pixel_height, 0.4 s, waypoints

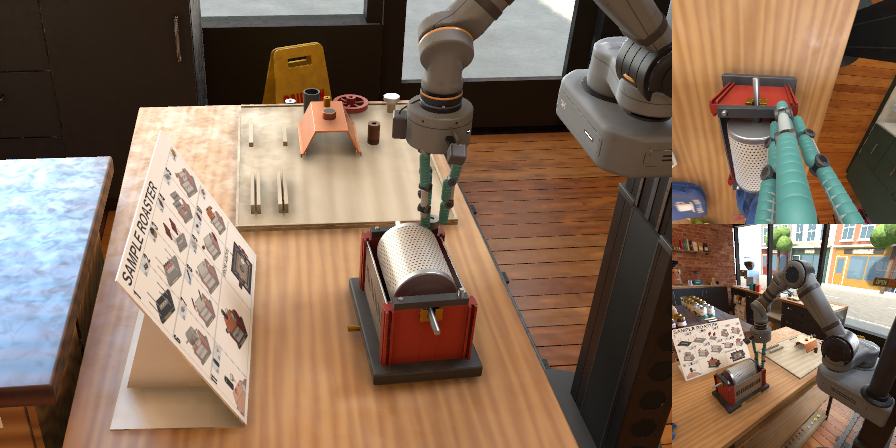R 171 713 1135, 1 100 0, 58 -1 81, 24. Base. Camera 877, 1 54 84, 100 -2 0

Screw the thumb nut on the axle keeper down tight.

R430215163501606500491 B500500500
